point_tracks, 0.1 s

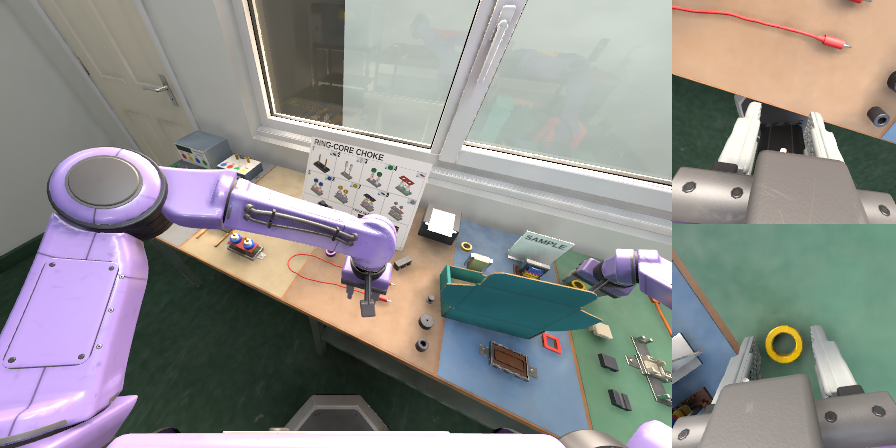R 737 183 675, 32 42 85, 65 55 -52, 52. L 63 169 535, 0 68 73, 96 20 -20, 45. Base. Head 0 47. Camera 1390, 0 -68 -73
0: (607.7, 274.9, 0.574)
1: (565.3, 275.8, 0.694)
2: (594.2, 292.3, 0.657)
10: (366.3, 266.8, 0.447)
11: (374.8, 297.5, 0.528)
12: (348.2, 290.3, 0.541)
base: (0.000, 0.000, 0.000)
head: (0.001, 0.821)

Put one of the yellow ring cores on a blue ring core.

0: (607.6, 275.3, 0.574)
1: (572.9, 280.4, 0.684)
2: (585.6, 287.6, 0.668)
10: (366.2, 266.8, 0.447)
11: (374.7, 297.5, 0.528)
12: (348.2, 290.3, 0.541)
head: (0.003, 0.820)
